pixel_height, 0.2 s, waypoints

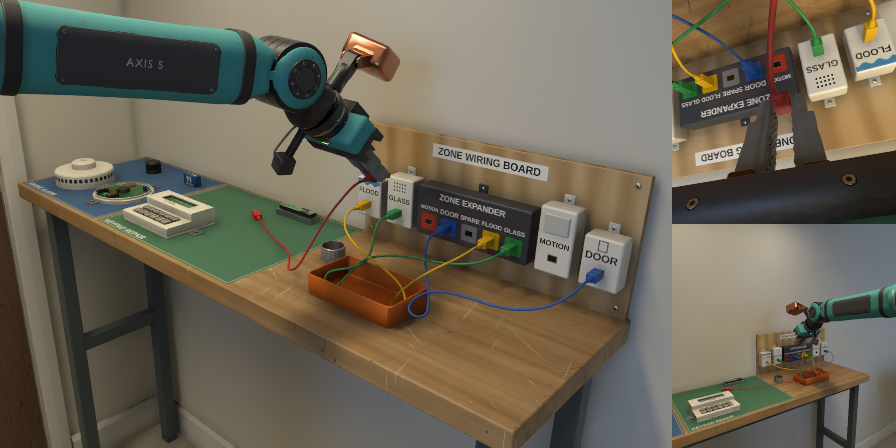R 59 267 922, 54 69 48, -65 -1 76, 13. Camera 447, 0 36 93, 100 -1 0

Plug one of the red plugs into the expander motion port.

R394210115501490498487
